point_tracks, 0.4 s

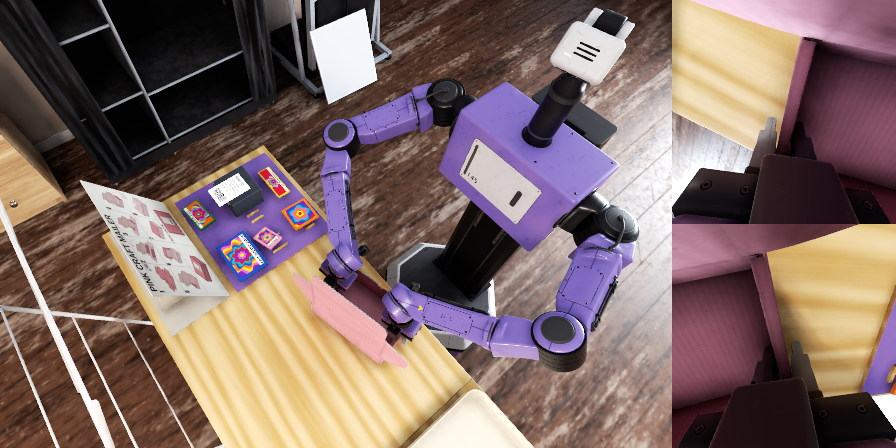R -8 172 1240, -15 40 91, -76 -63 15, 20. L 182 310 1162, 12 60 79, -77 -45 45, 21. Base. Camera 2000, 2 -50 -87
0: (338.4, 269.0, 1.131)
1: (337.4, 285.4, 1.237)
2: (327.0, 276.6, 1.243)
10: (400.6, 316.4, 1.067)
11: (394.1, 330.3, 1.172)
12: (406.4, 338.6, 1.153)
base: (0.000, 0.000, 0.000)

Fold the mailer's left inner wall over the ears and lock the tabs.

0: (333.7, 273.6, 1.130)
1: (335.5, 292.1, 1.234)
2: (318.3, 278.3, 1.242)
10: (395.8, 318.5, 1.070)
11: (386.1, 330.1, 1.179)
12: (406.3, 342.7, 1.151)
